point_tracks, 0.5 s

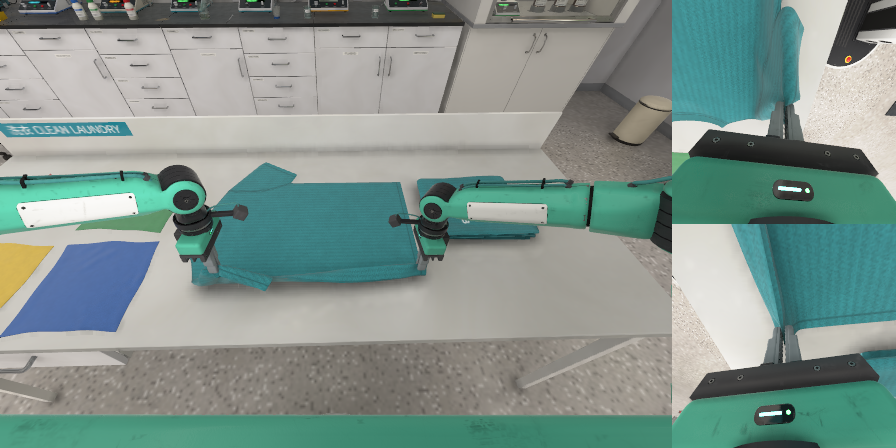R 232 109 765, 0 76 65, -2 -65 76, 5. L -280 96 642, 0 76 65, 1 65 -76, 3. Base. Head 0 49. Camera 1504, 0 -66 -75
0: (429.8, 230.3, 0.686)
1: (421.4, 266.5, 0.755)
2: (419.1, 259.5, 0.774)
10: (196.1, 225.3, 0.565)
11: (211.2, 268.9, 0.634)
12: (214.5, 261.1, 0.651)
base: (0.000, 0.000, 0.000)
head: (0.001, 0.850)

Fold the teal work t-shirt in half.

0: (427.8, 221.3, 0.704)
1: (421.0, 260.6, 0.761)
2: (418.4, 254.0, 0.784)
10: (204.7, 197.7, 0.601)
11: (216.2, 244.3, 0.661)
12: (219.0, 239.1, 0.678)
